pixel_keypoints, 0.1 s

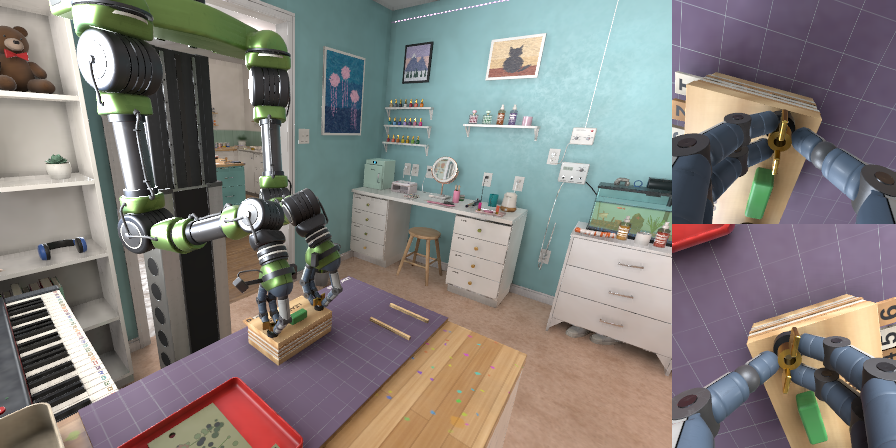R -132 216 693, -8 94 33, -60 -31 74, 9, tips 0 -12 145, 12 18 147, -12 11 146. L -39 188 801, -7 96 26, 86 19 -47, 11, tips 0 14 145, 12 -13 146, -12 -14 146. Base. Camera 1370, 4 -95 -30

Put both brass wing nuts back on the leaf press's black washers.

R440574500443656492434639508t500490500i500509499m500511500 L486543500491614496477607504t500508500i500491500m500491500 B500500500
